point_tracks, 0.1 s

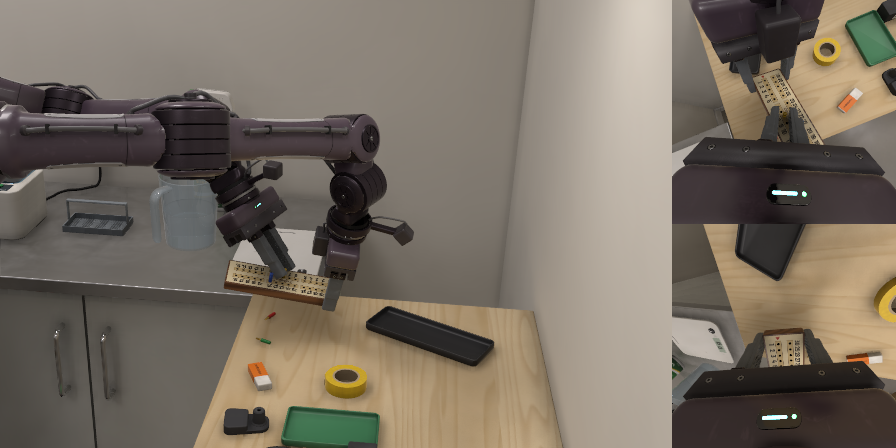R -9 106 1462, -20 77 60, -4 61 -79, 56. L -86 69 1453, 51 85 13, -52 43 -74, 14. Camera 1638, 3 -92 -40
0: (345.0, 231.8, 1.390)
1: (330.6, 273.6, 1.492)
2: (328.6, 304.6, 1.432)
10: (242.7, 202.2, 1.437)
11: (275.7, 270.8, 1.440)
12: (287.5, 261.2, 1.465)

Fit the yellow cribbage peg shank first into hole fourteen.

0: (345.0, 231.7, 1.390)
1: (330.3, 276.7, 1.485)
2: (328.6, 301.1, 1.438)
10: (242.4, 202.4, 1.435)
11: (277.9, 269.1, 1.444)
12: (285.0, 263.2, 1.459)
